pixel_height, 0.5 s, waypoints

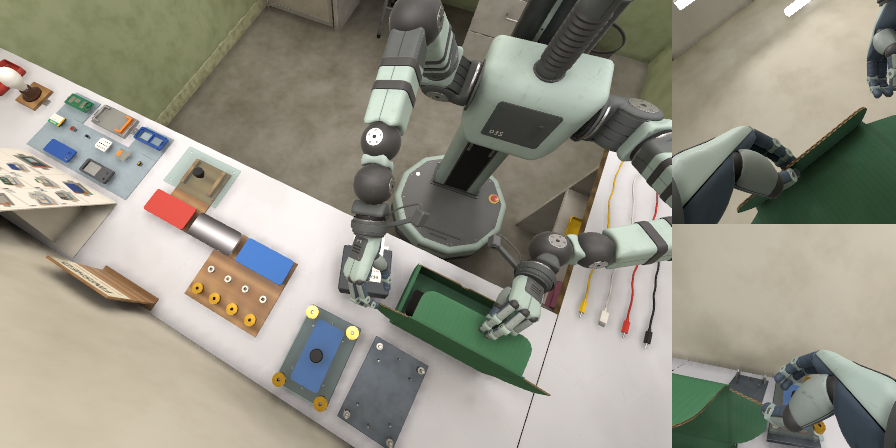R 44 580 69, 38 74 -55, -69 -17 -71, 28, tips 13 19 104, 20 60 105, 5 59 105, -8 34 56. L 230 586 9, -64 45 -62, 22 88 42, 0, tips 13 -33 103, 19 -45 105, 6 -47 106, -9 -36 47. Base. Camera 809, -6 94 34, 100 6 0

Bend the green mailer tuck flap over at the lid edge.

R377293228500500500500t500500500i500500500m500500500r500501499 L493327247520500488503t500501500i500498500m500498500r500500500 B500500500
